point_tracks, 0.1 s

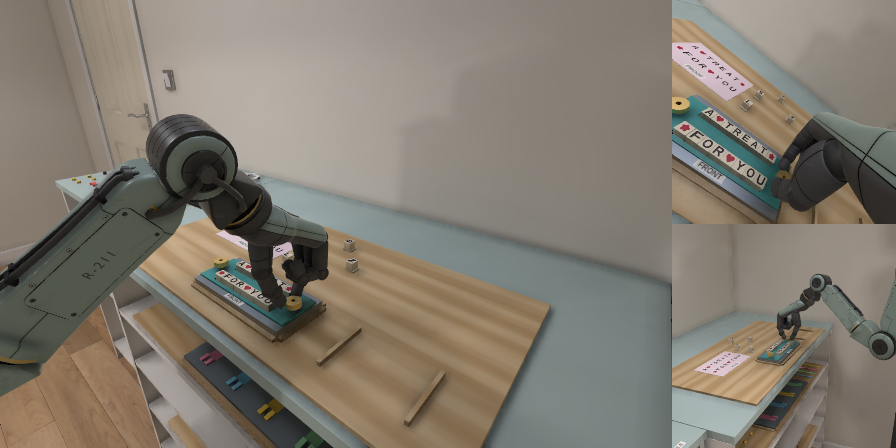R -72 103 531, 1 92 40, 65 -31 69, 4, tips 20 40 147, 21 74 149, 8 52 88, -13 48 79. Base. Camera 1220, -1 -92 -40
0: (281.7, 218.1, 0.483)
1: (281.4, 295.3, 0.522)
2: (293.4, 288.1, 0.539)
3: (0.020, 0.040, 0.147)
4: (0.021, 0.074, 0.149)
5: (0.008, 0.052, 0.088)
6: (-0.013, 0.048, 0.079)
base: (0.000, 0.000, 0.000)

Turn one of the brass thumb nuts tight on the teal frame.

0: (281.8, 218.6, 0.483)
1: (282.5, 295.1, 0.523)
2: (292.4, 289.2, 0.537)
3: (0.021, 0.046, 0.146)
4: (0.023, 0.065, 0.147)
5: (0.008, 0.052, 0.084)
6: (-0.013, 0.049, 0.075)
